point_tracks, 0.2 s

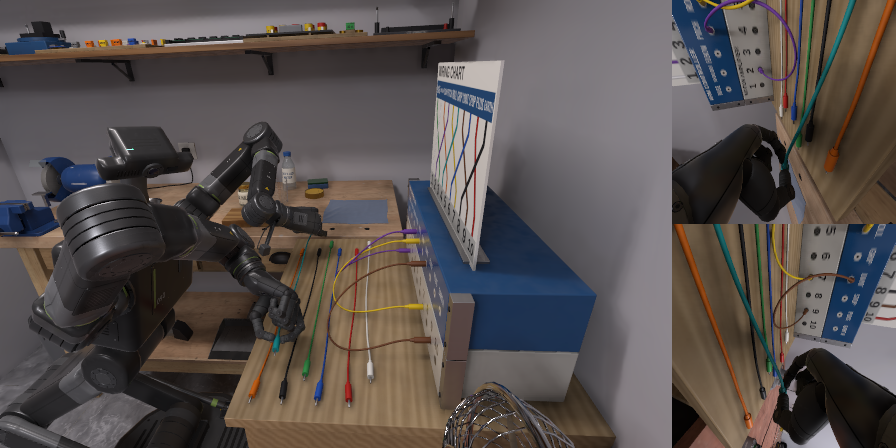R -107 220 644, 2 87 -50, 100 -1 1, 1, tips 17 35 106, 19 57 109, 6 45 62, -11 43 55, -22 42 50. L -69 24 1079, 15 21 97, -99 -6 16, 1, tips 17 -35 106, 21 -56 108, 7 -45 62, -10 -43 55, -22 -42 50. Base. Camera 513, -4 -91 -41
0: (280.3, 281.1, 0.704)
1: (270.6, 343.3, 0.644)
2: (282.0, 343.2, 0.644)
3: (0.017, 0.035, 0.106)
4: (0.019, 0.057, 0.109)
5: (0.006, 0.045, 0.062)
6: (-0.011, 0.043, 0.055)
7: (-0.022, 0.042, 0.050)
10: (303.4, 222.7, 0.963)
11: (309.2, 230.6, 1.080)
12: (315.9, 231.0, 1.077)
13: (0.017, -0.035, 0.106)
14: (0.021, -0.056, 0.108)
15: (0.007, -0.045, 0.062)
16: (-0.010, -0.043, 0.055)
17: (-0.022, -0.042, 0.050)
base: (0.000, 0.000, 0.000)

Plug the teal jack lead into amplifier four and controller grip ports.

0: (279.0, 263.3, 0.693)
1: (274.8, 324.8, 0.630)
2: (286.2, 324.0, 0.634)
3: (0.018, 0.043, 0.102)
4: (0.020, 0.047, 0.104)
7: (-0.022, 0.043, 0.050)
10: (302.1, 210.6, 0.943)
11: (311.9, 219.7, 1.059)
12: (318.1, 220.9, 1.054)
13: (0.019, -0.042, 0.102)
14: (0.020, -0.049, 0.104)
15: (0.007, -0.045, 0.063)
16: (-0.010, -0.044, 0.055)
17: (-0.022, -0.042, 0.051)
